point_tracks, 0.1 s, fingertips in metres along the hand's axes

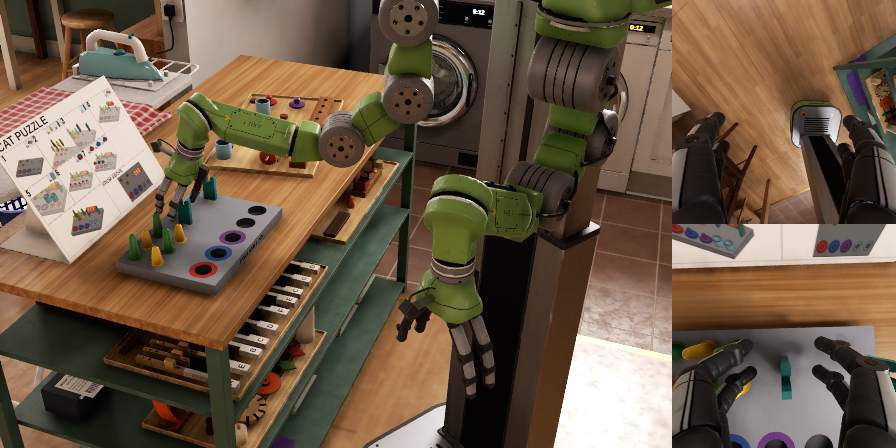R -366 -48 1853, -31 72 62, 36 -52 78, 68, tips 18 -42 147, 18 42 147, -18 42 147, -18 -42 147. L 159 194 1188, 0 85 53, -59 -43 69, 126, tips 18 74 147, 18 -74 147, -18 -74 147, -18 74 147. Base. Camera 1016, 1 -85 -53
0: (185.5, 162.2, 1.778)
1: (165.2, 211.9, 1.819)
2: (185.0, 192.8, 1.887)
3 thumb: (0.018, -0.042, 0.147)
4 index: (0.018, 0.042, 0.147)
5 middle: (-0.018, 0.042, 0.147)
6 ring: (-0.018, -0.042, 0.147)
10: (449.3, 288.8, 1.125)
11: (410.5, 329.0, 1.238)
12: (478.1, 382.7, 1.138)
13 thumb: (0.018, 0.074, 0.147)
14 index: (0.018, -0.074, 0.147)
15 middle: (-0.018, -0.074, 0.147)
16 ring: (-0.018, 0.074, 0.147)
base: (0.000, 0.000, 0.000)

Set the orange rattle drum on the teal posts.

0: (185.0, 157.0, 1.772)
1: (164.6, 207.0, 1.812)
2: (184.4, 188.0, 1.881)
3 thumb: (0.018, -0.042, 0.146)
4 index: (0.018, 0.043, 0.146)
5 middle: (-0.018, 0.042, 0.146)
6 ring: (-0.018, -0.041, 0.146)
10: (449.2, 288.8, 1.125)
11: (410.4, 328.9, 1.238)
12: (478.0, 382.7, 1.138)
